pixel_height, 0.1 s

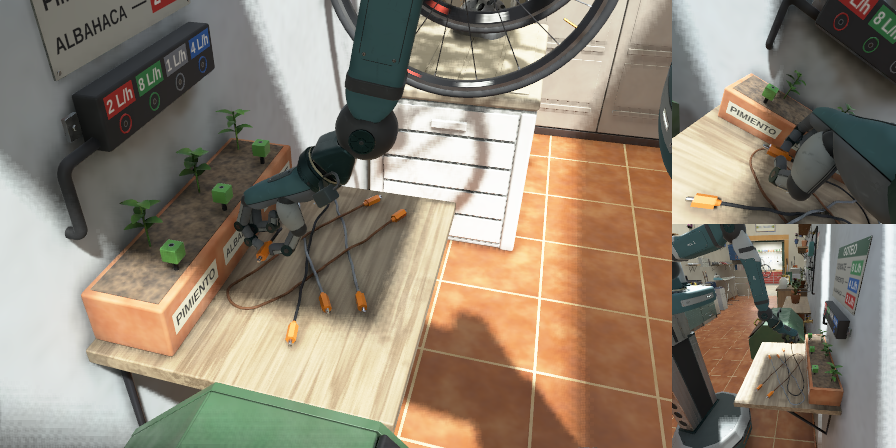R -111 530 686, -15 98 -14, -91 -8 41, 1, tips 18 33 107, 19 54 109, 6 45 63. Base. Camera 619, -1 58 82, 100 2 0

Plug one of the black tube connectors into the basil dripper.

R264239105514488505499t501511494i503486491m500500500 B500500500
